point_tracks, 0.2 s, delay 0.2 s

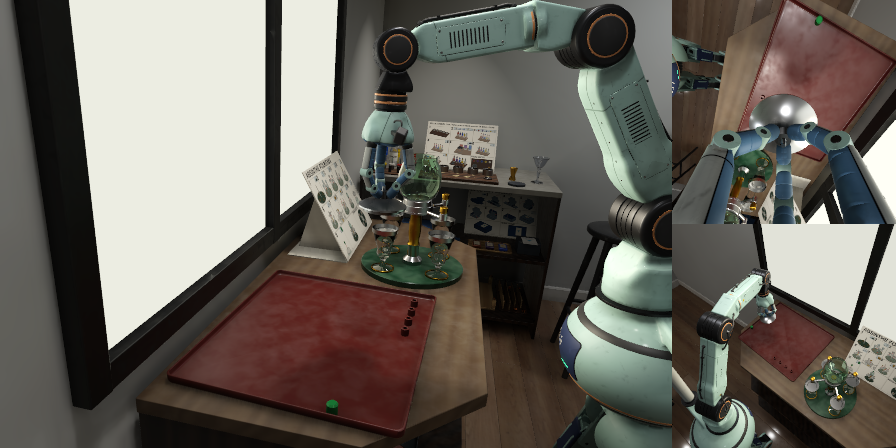R 90 -63 923, -5 95 30, -92 -16 35, 12, tips 0 -14 145, 12 6 145, -13 7 145. Base. Camera 562, 4 -95 -31
0: (387.5, 125.7, 0.887)
1: (390.5, 190.9, 0.917)
2: (374.3, 188.6, 0.929)
3: (0.000, -0.014, 0.145)
4: (0.012, 0.006, 0.145)
5: (-0.013, 0.007, 0.145)
base: (0.000, 0.000, 0.000)

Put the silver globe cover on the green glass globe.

0: (405.1, 98.8, 0.953)
1: (404.9, 160.1, 0.985)
2: (395.4, 159.1, 0.992)
3: (0.000, -0.001, 0.138)
4: (-0.005, -0.003, 0.135)
5: (0.004, -0.002, 0.135)
